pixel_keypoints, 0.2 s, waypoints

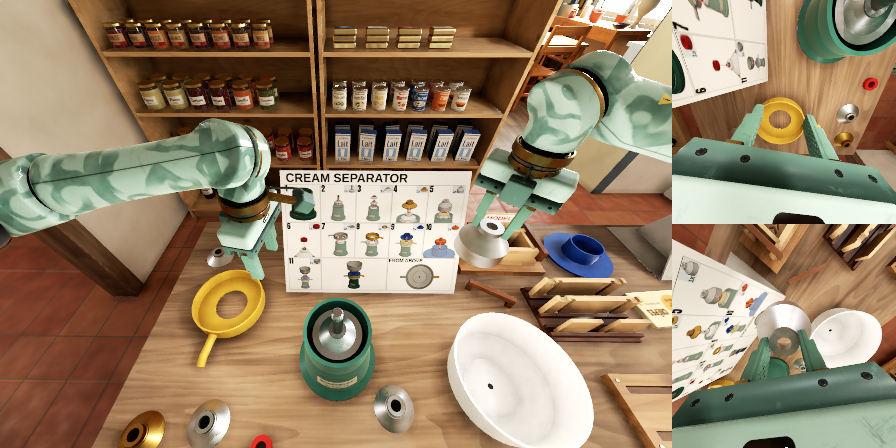R 275 1 439, -1 70 72, 77 47 -44, 39. L -130 62 458, -1 70 71, -20 69 -69, 55. Base. Head 0 46. Camera 578, 0 -70 -72

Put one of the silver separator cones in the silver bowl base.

R694411499649495480661504519 L392469611406560597414516588
